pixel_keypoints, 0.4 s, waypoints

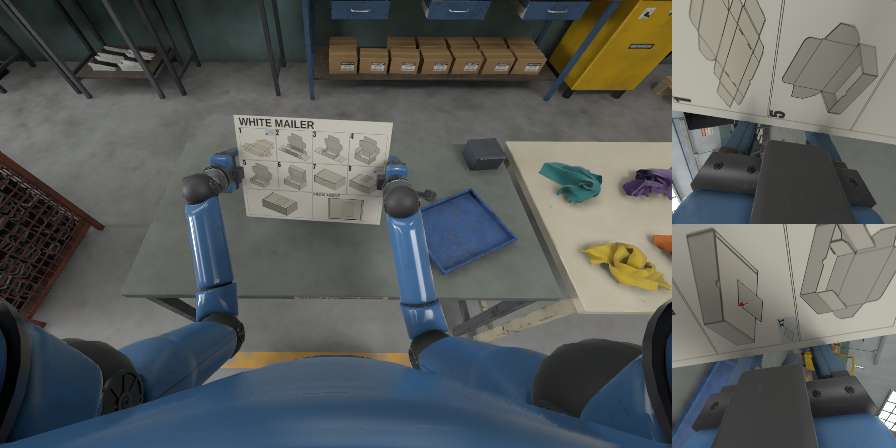R 158 -152 785, 7 -47 88, 4 -88 -47, 66. L -289 -181 803, 6 -47 88, -4 88 47, 66. Base. Head 0 58. Camera 841, 0 -53 -85

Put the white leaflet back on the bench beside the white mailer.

R555442500549442500552399500 L388427501407429501404386501 B490490496
